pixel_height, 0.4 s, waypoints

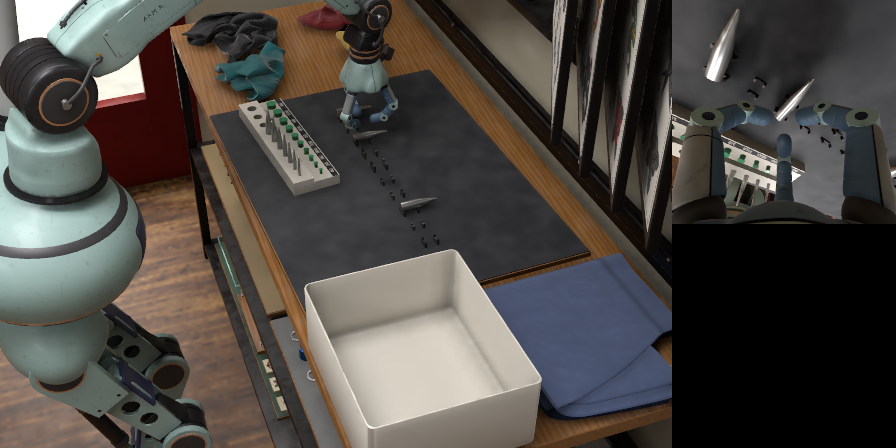R 17 1089 1713, -5 100 4, 44 5 -90, 30, tips 0 -23 133, 20 11 132, -20 12 132. Base. Camera 1151, -2 62 78, 100 3 0

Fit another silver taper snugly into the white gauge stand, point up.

R365122053496499497499i500500500m500500500 B500500500
